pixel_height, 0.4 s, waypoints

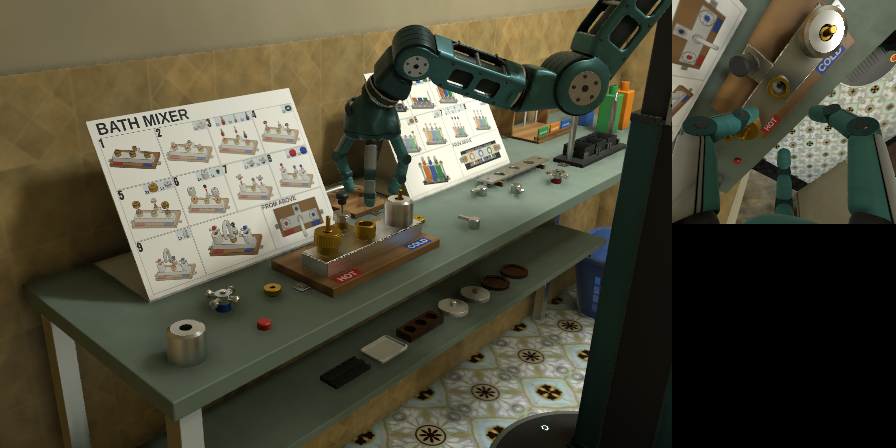R 63 378 1077, 1 100 0, 82 -1 -57, 67, tips 0 -42 152, 36 21 153, -37 21 152. Base. Camera 526, 0 38 92, 100 -1 0

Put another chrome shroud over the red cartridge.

R367190148500493500501t500500500i499499500m500500500 B500500500
